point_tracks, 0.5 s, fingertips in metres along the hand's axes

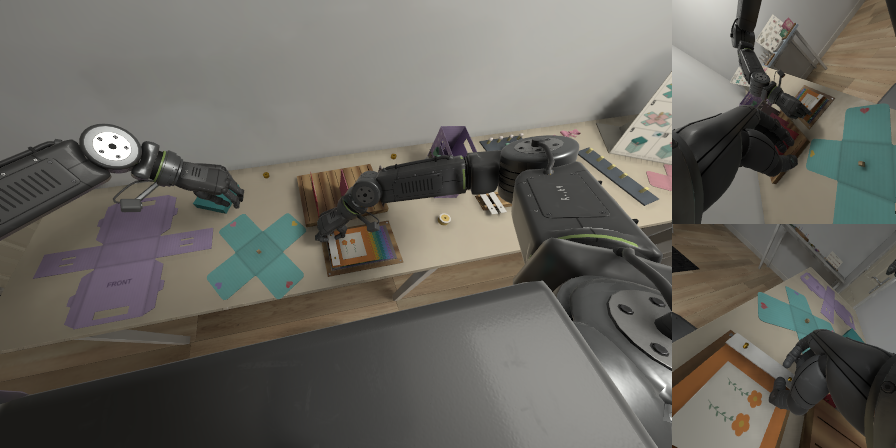R -13 45 647, 2 55 83, -97 20 -10, 8, tips 15 25 90, 15 53 91, 5 38 53, -9 35 47, -18 35 43. L -237 -48 505, 12 38 92, -99 9 9, 11, tips 12 -28 105, 20 -51 106, 5 -51 105, -8 -34 55, -18 -33 50. Base. Head -12 60. Camera 1419, 0 -50 -87
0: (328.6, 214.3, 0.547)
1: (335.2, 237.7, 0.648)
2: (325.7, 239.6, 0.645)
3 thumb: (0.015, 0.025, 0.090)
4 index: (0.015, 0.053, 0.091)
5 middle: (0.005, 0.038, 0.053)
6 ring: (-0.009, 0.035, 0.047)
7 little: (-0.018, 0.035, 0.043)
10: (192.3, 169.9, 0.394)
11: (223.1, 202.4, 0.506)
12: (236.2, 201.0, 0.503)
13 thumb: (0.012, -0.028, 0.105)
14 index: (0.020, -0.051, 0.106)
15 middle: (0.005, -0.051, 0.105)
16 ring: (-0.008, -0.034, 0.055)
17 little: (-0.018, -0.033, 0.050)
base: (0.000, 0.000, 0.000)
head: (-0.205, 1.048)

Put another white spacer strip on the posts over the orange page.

0: (329.0, 215.6, 0.551)
1: (333.9, 238.7, 0.652)
2: (327.2, 240.1, 0.650)
3 thumb: (0.015, 0.032, 0.087)
4 index: (0.016, 0.045, 0.087)
5 middle: (0.005, 0.038, 0.052)
6 ring: (-0.009, 0.036, 0.047)
10: (192.6, 169.8, 0.394)
11: (223.1, 202.3, 0.506)
12: (236.5, 200.9, 0.503)
13 thumb: (0.012, -0.027, 0.105)
17 little: (-0.017, -0.033, 0.050)
head: (-0.206, 1.047)
